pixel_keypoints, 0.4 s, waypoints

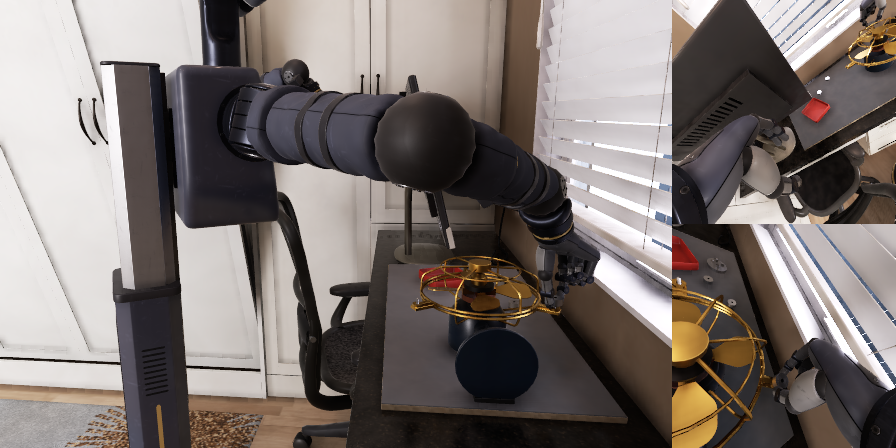R 368 123 798, 1 97 23, 80 -14 58, 8, tips 15 31 124, 15 64 125, 6 44 63, -10 42 57, -22 42 51. L -2 -204 1277, 1 97 23, -100 -1 9, 56, tips 15 -11 124, 23 -83 125, 7 -82 125, -10 -40 66, -21 -39 60. Base. Camera 454, -2 -97 -23

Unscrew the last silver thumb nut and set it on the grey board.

R723504500717611498717605501t503517494i503482494m500500500r500500500l501499500 L498317500483386500513386500t500500500i500500500m500500500r500500501l501500500 B500500500
